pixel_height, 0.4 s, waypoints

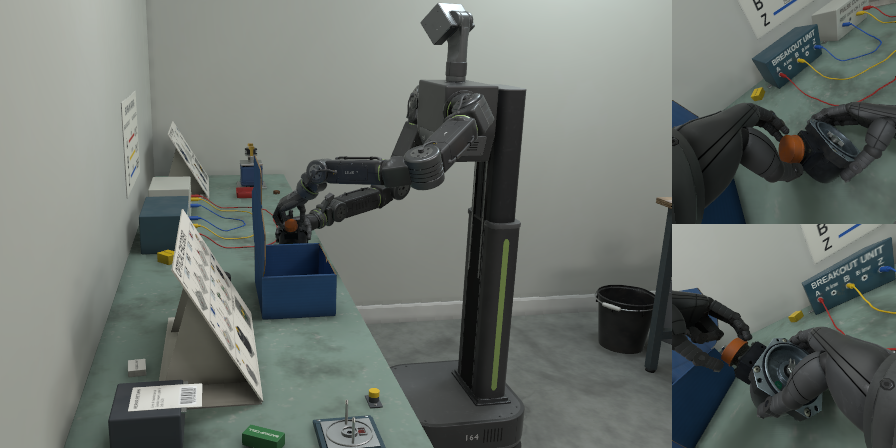R -114 588 1999, -12 33 -94, -99 -4 11, 81, tips 13 -6 104, 18 91 102, 3 86 106, -10 89 101, -23 93 82. L -119 534 1946, 4 96 26, 100 -1 -9, 42, tips 13 -12 105, 19 -69 105, 5 -66 106, -9 -35 50, -18 -35 45. Base. Camera 655, 1 26 96, 100 -2 0

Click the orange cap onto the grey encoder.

R293235066500500500486t495525501i500488504m500483500r501492502l502498501 L290220127500500500502t500501500i501501500m500498500r500501504l501502504
